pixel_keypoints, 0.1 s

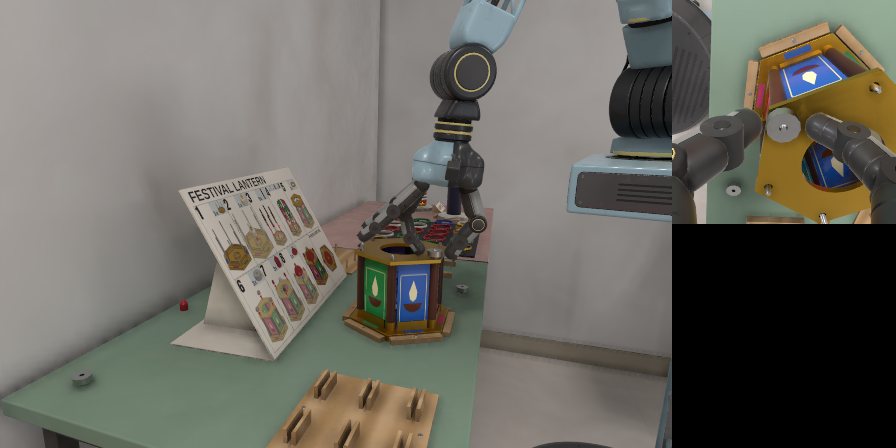R 170 36 743, -9 97 24, -97 -14 20, 31, tips 0 -28 176, 30 120 161, 0 26 178, -30 123 159. Camera 357, 0 -98 -21

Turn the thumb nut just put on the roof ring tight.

R607425506614531508581527495t500500500i500505496m500500500r500502498
